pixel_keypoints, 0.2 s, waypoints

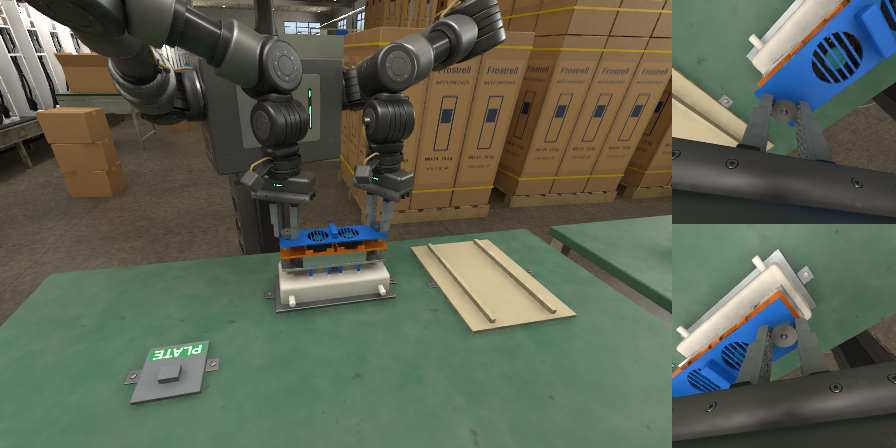R -98 14 616, -2 88 48, -98 -12 18, 24. L 88 -1 652, -2 88 48, -71 -35 61, 24. Base. Camera 472, 2 -88 -48

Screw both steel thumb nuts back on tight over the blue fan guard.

R446423499452513494449506506 L546416500541494492540501507 B500500501
